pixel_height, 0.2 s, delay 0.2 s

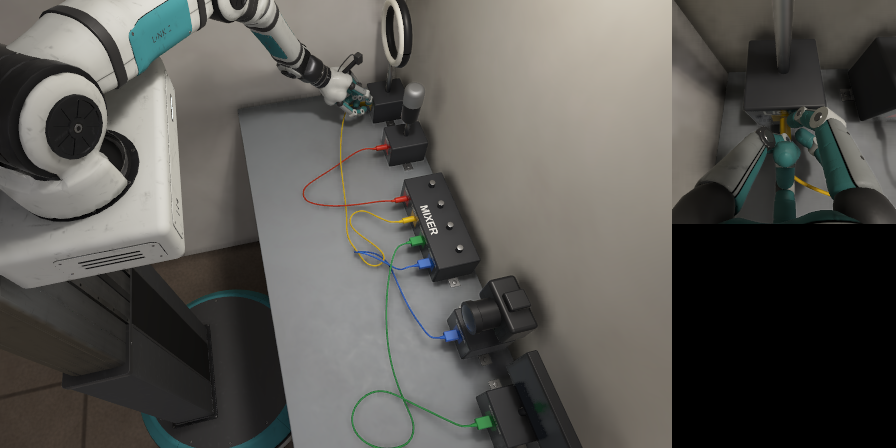R 75 888 916, 71 69 14, -43 59 -68, 24, tips 0 17 124, 18 -5 145, 14 17 145, 13 -17 91, -22 -7 144. Base. Camera 936, 0 87 50, 100 0 0

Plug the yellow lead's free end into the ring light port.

R362101050500500500501t500502497i520485507m499499500r500500502l501501500 B500500500
